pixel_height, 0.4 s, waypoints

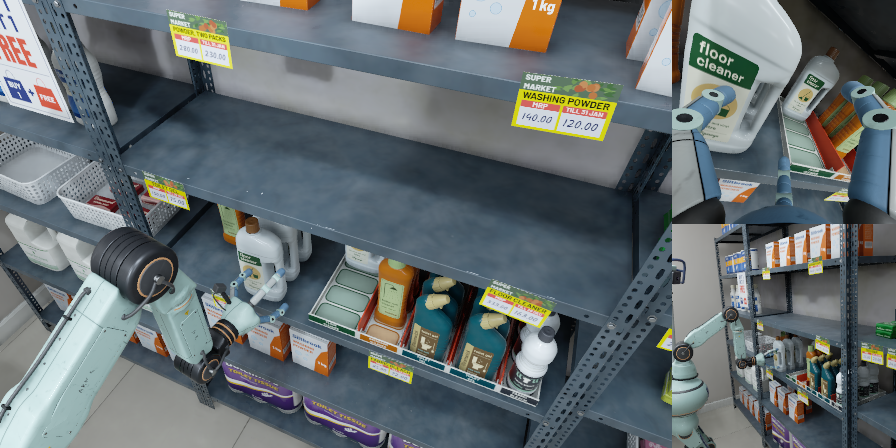R -166 931 763, 53 0 85, 85 1 -53, 131, tips 0 -67 146, 66 38 146, -66 38 146. Base. Camera 1071, 0 69 72, 100 0 0

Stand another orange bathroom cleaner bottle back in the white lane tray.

R223262135501502500500t500500500i500500500m500500500 B500500500
